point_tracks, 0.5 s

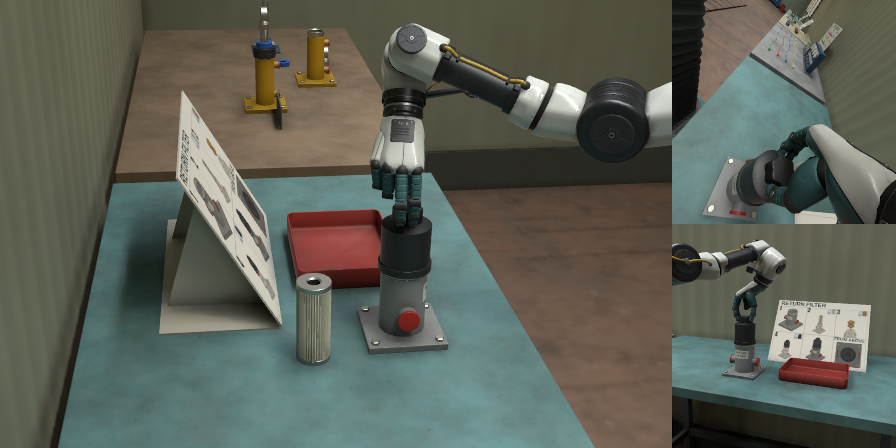R 106 -19 1377, -1 90 43, -11 42 -90, 39, tips 18 18 125, 24 72 126, 6 72 126, -10 43 56, -22 42 51. Base. Camera 783, 2 -90 -43
0: (410.2, 134.0, 1.326)
1: (407.1, 202.1, 1.404)
2: (405.4, 218.4, 1.351)
3: (0.018, 0.018, 0.125)
4: (0.024, 0.072, 0.126)
5: (0.006, 0.072, 0.126)
6: (-0.010, 0.043, 0.056)
7: (-0.022, 0.042, 0.051)
base: (0.000, 0.000, 0.000)

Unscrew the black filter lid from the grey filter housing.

0: (409.7, 133.7, 1.327)
1: (415.4, 200.4, 1.410)
2: (395.5, 219.6, 1.346)
3: (0.015, 0.011, 0.125)
4: (0.024, 0.083, 0.126)
5: (0.006, 0.082, 0.126)
6: (-0.010, 0.041, 0.062)
7: (-0.022, 0.040, 0.055)
